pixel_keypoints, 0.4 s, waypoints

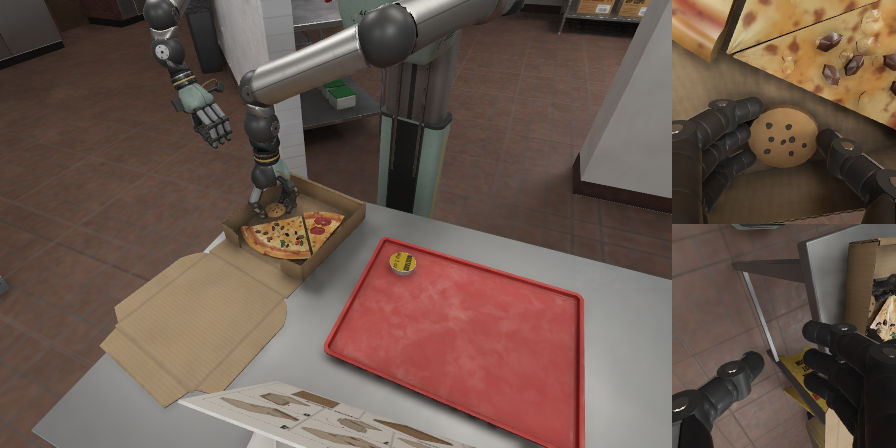R -326 -229 1027, 37 83 41, 72 3 -69, 29, tips 0 -25 145, 23 23 146, 0 22 146, -23 22 147. L -157 -42 983, 2 74 67, -80 42 -43, 50, tips 0 34 145, 23 -24 146, 0 -33 147, -23 -29 147. Base. Camera 1526, -3 -74 -67

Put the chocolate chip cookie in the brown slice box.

R357309500374375503385371497t500499500i500500500m500500500r500500500 L433417499424485496453465503t500510501i500495500m500494500r500495500 B500500500
